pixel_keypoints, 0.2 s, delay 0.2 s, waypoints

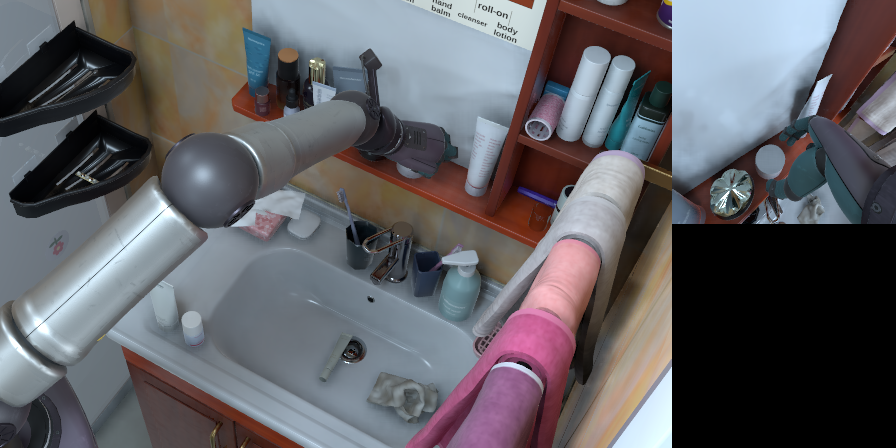R 126 -116 1426, -4 20 98, 100 3 4, 62, tips 15 9 124, 24 85 125, 6 85 125, -10 40 66, -21 39 60. Camera 1542, 4 -60 -80

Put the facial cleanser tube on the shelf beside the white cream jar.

R531401469499423472553435471t500500500i500501500m500500500r500500499l500500500
